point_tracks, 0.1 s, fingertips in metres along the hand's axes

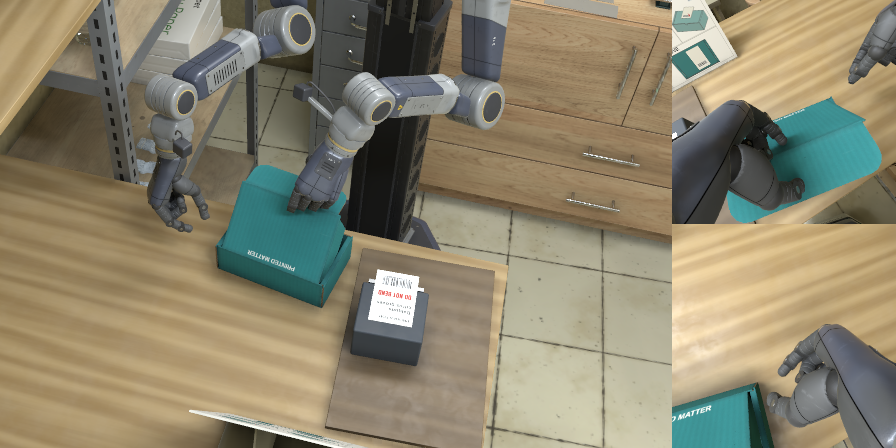R -256 -7 1612, 52 63 58, -80 60 5, 11, tips 15 29 124, 15 65 125, 6 43 74, -10 40 66, -21 39 59. L -66 -55 1604, -30 32 90, 39 -82 42, 28, tips 15 -17 124, 15 -76 125, 6 -43 74, -10 -40 66, -21 -39 59. Base. Camera 2174, 6 -67 -74
0: (151.4, 175.2, 1.542)
1: (200.3, 213.9, 1.611)
2: (187.0, 224.1, 1.612)
3 thumb: (0.015, 0.029, 0.124)
4 index: (0.015, 0.065, 0.125)
5 middle: (0.006, 0.043, 0.074)
6 ring: (-0.010, 0.040, 0.066)
7 little: (-0.021, 0.039, 0.059)
10: (317.3, 167.7, 1.496)
11: (303.8, 182.1, 1.614)
12: (292.9, 203.4, 1.594)
13 thumb: (0.015, -0.017, 0.124)
14 index: (0.015, -0.076, 0.125)
15 middle: (0.006, -0.043, 0.074)
16 ring: (-0.010, -0.040, 0.066)
17 little: (-0.021, -0.039, 0.059)
base: (0.000, 0.000, 0.000)

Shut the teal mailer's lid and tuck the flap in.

0: (155.6, 195.2, 1.540)
1: (206.3, 232.9, 1.605)
2: (194.9, 245.6, 1.598)
3 thumb: (0.015, 0.028, 0.124)
6 ring: (-0.010, 0.040, 0.065)
10: (317.4, 167.2, 1.497)
11: (303.8, 181.9, 1.614)
12: (293.1, 202.8, 1.594)
13 thumb: (0.015, -0.018, 0.124)
15 middle: (0.006, -0.044, 0.074)
